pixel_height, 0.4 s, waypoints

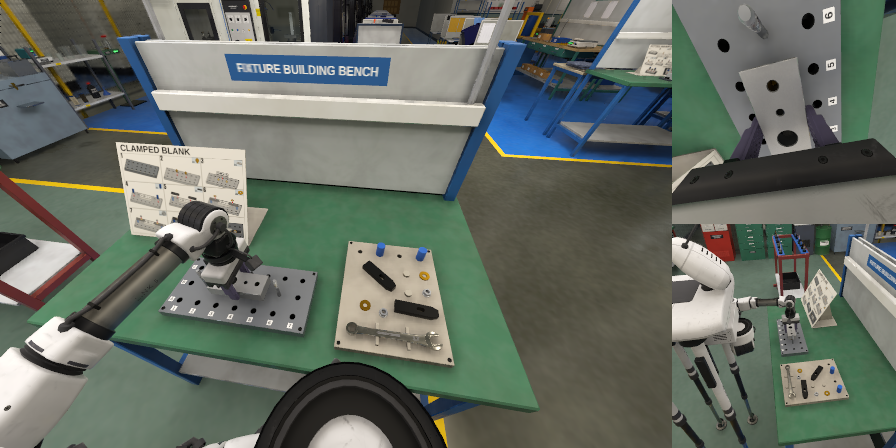R -246 511 306, 0 100 0, -15 0 -99, 56. Base. Head 8 44. Camera 548, 0 70 72, 100 0 0

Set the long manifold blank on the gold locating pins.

R239284034500499500514 B500500500
